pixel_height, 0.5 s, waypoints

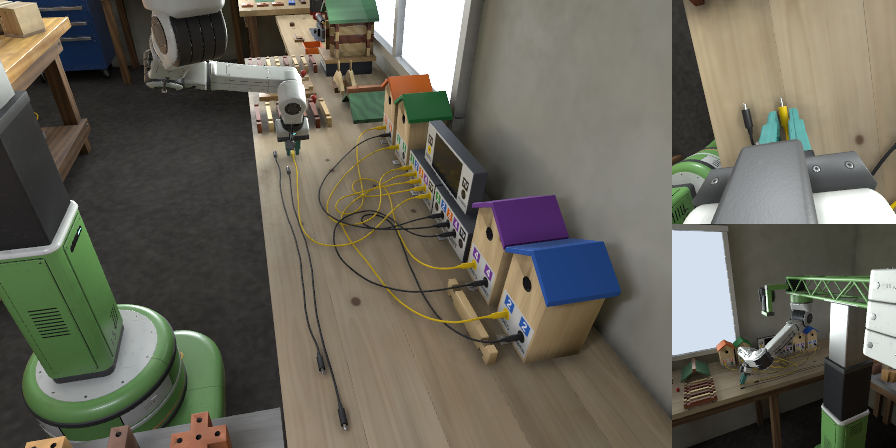R -140 688 1323, -8 91 42, 98 0 19, 17. Base. Camera 712, 0 60 80, 100 0 0

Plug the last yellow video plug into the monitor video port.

R292151015500500500483 B500500500
